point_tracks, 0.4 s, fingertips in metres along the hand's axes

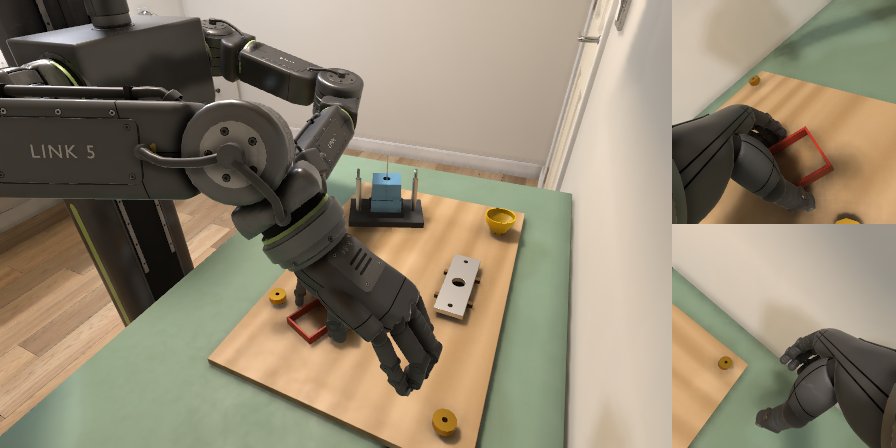R 35 107 355, 4 82 57, 90 22 -38, 58, tips 13 4 104, 18 74 105, 4 74 105, -10 75 102, -23 75 92. L -29 135 608, -14 90 42, -67 -40 63, 70, tips 13 2 105, 18 -81 105, 4 -81 105, -11 -81 102, -23 -80 90. Base. Camera 1261, -4 -82 -57
0: (378.2, 235.8, 0.286)
1: (335.3, 330.6, 0.370)
2: (418.3, 360.5, 0.340)
3 thumb: (0.013, 0.004, 0.104)
4 index: (0.018, 0.074, 0.105)
5 middle: (0.004, 0.074, 0.105)
6 ring: (-0.010, 0.075, 0.102)
7 little: (-0.023, 0.075, 0.092)
10: (326.2, 243.4, 0.557)
11: (297.4, 297.6, 0.636)
12: (335.5, 330.0, 0.580)
13 thumb: (0.013, 0.002, 0.105)
14 index: (0.018, -0.081, 0.105)
15 middle: (0.004, -0.081, 0.105)
16 ring: (-0.011, -0.081, 0.102)
17 little: (-0.023, -0.080, 0.090)
base: (0.000, 0.000, 0.000)

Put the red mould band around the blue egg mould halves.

0: (378.2, 235.5, 0.286)
1: (335.4, 330.3, 0.370)
2: (418.4, 360.3, 0.340)
5 middle: (0.004, 0.075, 0.105)
7 little: (-0.023, 0.077, 0.092)
10: (326.1, 243.3, 0.557)
11: (299.2, 299.2, 0.633)
12: (333.0, 328.0, 0.583)
13 thumb: (0.013, -0.007, 0.105)
14 index: (0.018, -0.074, 0.105)
15 middle: (0.004, -0.076, 0.106)
16 ring: (-0.011, -0.073, 0.102)
17 little: (-0.023, -0.075, 0.092)
